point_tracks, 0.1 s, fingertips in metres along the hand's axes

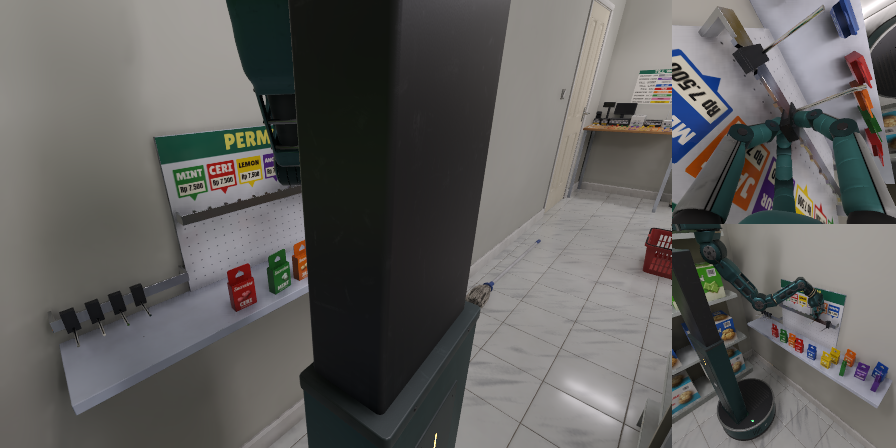R -91 -159 1009, -18 81 56, -29 50 -81, 7, tips 0 -6 152, 19 11 152, -6 4 152. Base. Camera 508, -3 -92 -38
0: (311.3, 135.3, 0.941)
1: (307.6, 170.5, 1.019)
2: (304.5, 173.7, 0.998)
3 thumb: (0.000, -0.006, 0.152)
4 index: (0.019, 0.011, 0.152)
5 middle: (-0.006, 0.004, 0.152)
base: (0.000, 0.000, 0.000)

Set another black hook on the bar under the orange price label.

0: (309.2, 135.3, 0.947)
1: (305.4, 170.7, 1.023)
2: (303.0, 173.1, 1.007)
3 thumb: (0.000, 0.006, 0.146)
4 index: (0.003, 0.002, 0.144)
5 middle: (0.008, -0.004, 0.142)
